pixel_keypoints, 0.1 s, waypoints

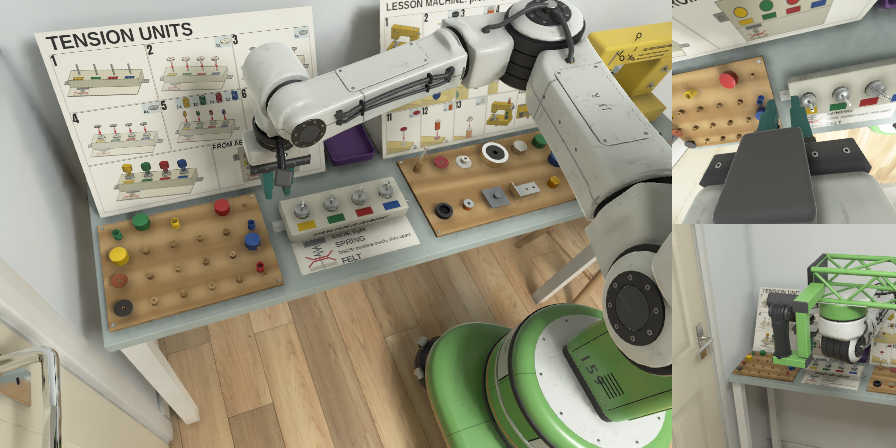R -101 -63 774, -12 55 83, 93 -23 28, 21. Base. Camera 704, 12 -54 -83

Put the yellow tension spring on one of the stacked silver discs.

R387379474381455478406449478 B500500500
